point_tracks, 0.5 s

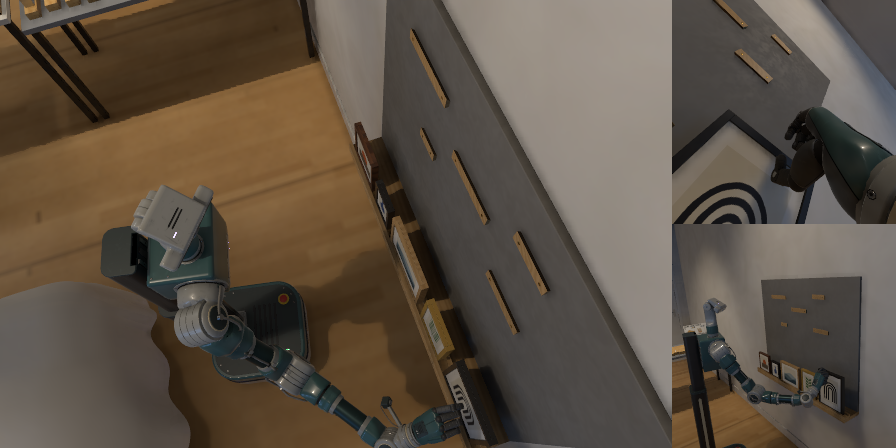R 320 460 1245, 95 -28 13, -3 -51 -86, 14, tips 17 26 107, 17 68 108, 6 43 74, -10 40 67, -21 39 59. Base. Camera 2326, -7 -38 -92
0: (418.3, 422.3, 1.229)
1: (461.4, 407.6, 1.260)
2: (464.1, 405.0, 1.230)
3: (0.017, 0.026, 0.107)
4: (0.017, 0.068, 0.108)
5: (0.006, 0.043, 0.074)
6: (-0.010, 0.040, 0.067)
7: (-0.021, 0.039, 0.059)
base: (0.000, 0.000, 0.000)

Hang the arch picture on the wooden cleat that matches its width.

0: (429.2, 417.3, 1.231)
1: (472.1, 403.4, 1.262)
2: (475.1, 400.8, 1.232)
6: (-0.010, 0.041, 0.066)
